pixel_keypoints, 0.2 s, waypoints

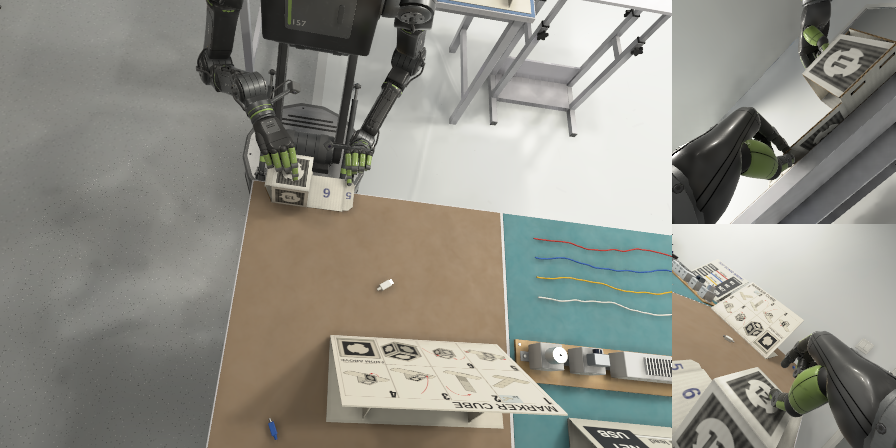R -110 -124 1080, 20 83 53, 41 42 -81, 20, tips 15 23 124, 15 74 125, 6 44 75, -10 40 67, -21 39 59. L 39 -114 1223, -10 93 -36, 8 37 92, 0, tips 15 -40 124, 16 -53 125, 6 -43 69, -10 -40 61, -21 -40 55. Base. Camera 1101, 12 -35 -93

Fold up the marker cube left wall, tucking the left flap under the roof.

R441356505450418511458430498t499482501i500500500m500500499r500500500l499500500 L516377495514435494512431495t502481492i504519491m500500498r500500498l500500498 B500500500
